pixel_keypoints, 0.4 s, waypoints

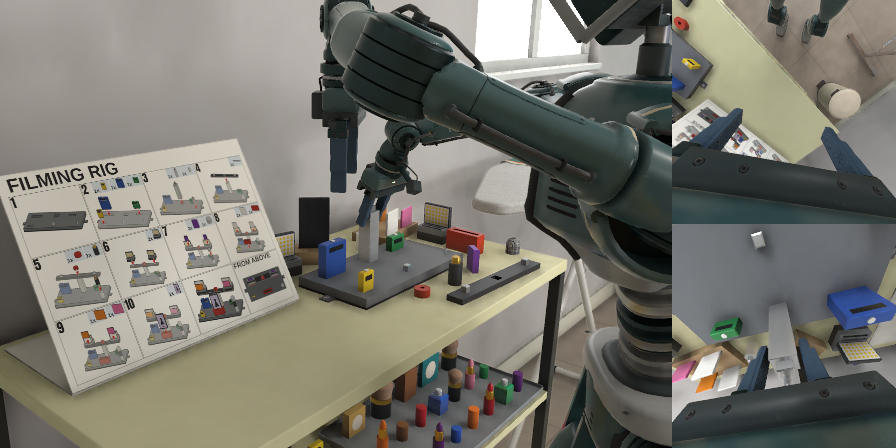R 72 -13 1493, -30 81 50, -65 21 -73, 41. L 12 -70 967, -1 96 29, -14 28 -95, 110. Base. Camera 534, 1 -96 -29

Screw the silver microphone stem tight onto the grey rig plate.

R550370489540440489523447490 L509295500 B500500500
